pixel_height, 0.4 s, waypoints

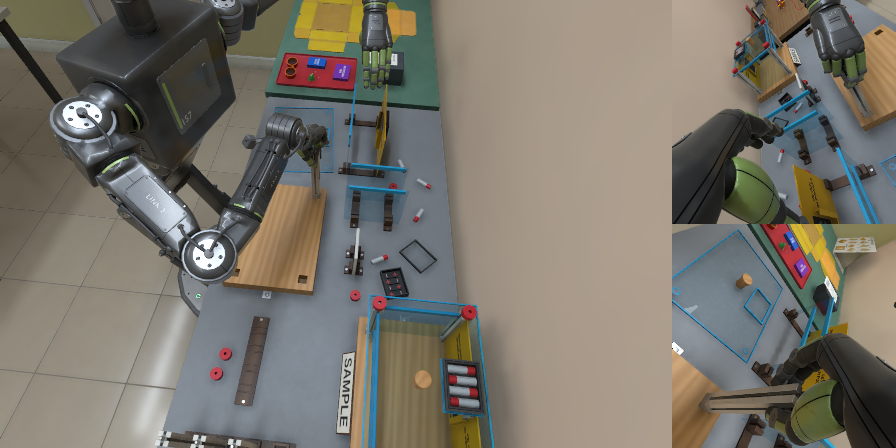R -39 705 670, 31 95 -1, 7 -1 100, 16, tips 16 31 124, 24 62 125, 6 61 125, -10 43 56, -22 41 51. L 97 578 870, 1 100 -8, -4 8 100, 96, tips 15 12 123, 21 -106 124, 4 -106 125, -13 -107 122, -28 -104 102. Base. Camera 892, 2 83 55, 100 -3 0

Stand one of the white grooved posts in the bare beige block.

R313161175499501499485t504533486i498484494m499483492r500499500l500500500 L366071314500500500500 B500500500
